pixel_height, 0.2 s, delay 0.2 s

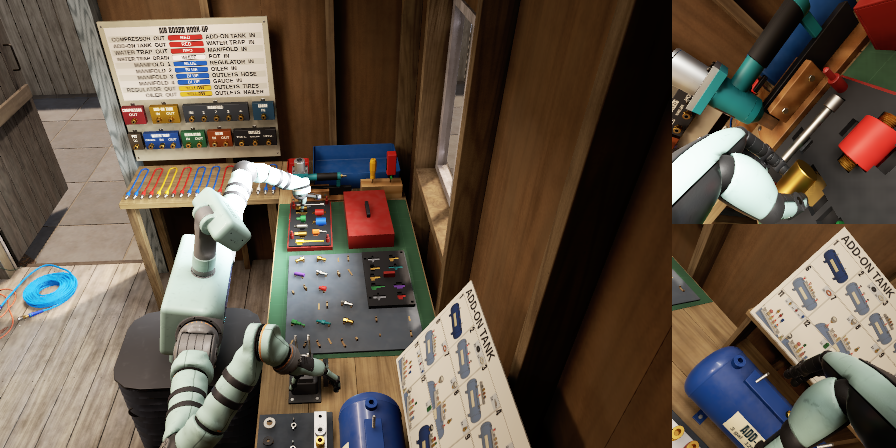R -73 999 710, 0 100 0, 100 0 5, 81, tips 13 -10 103, 18 89 104, 3 90 105. L -182 1312 1865, -10 100 0, 8 0 -100, 11, tips 13 -24 104, 13 -55 105, 6 -38 52. Base. Camera 1359, -1 60 80, 100 2 0

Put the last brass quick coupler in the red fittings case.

R313385360500500500500t500500500i500500500 L301209035500500501489t501486496i502513496m500500500 B500500500
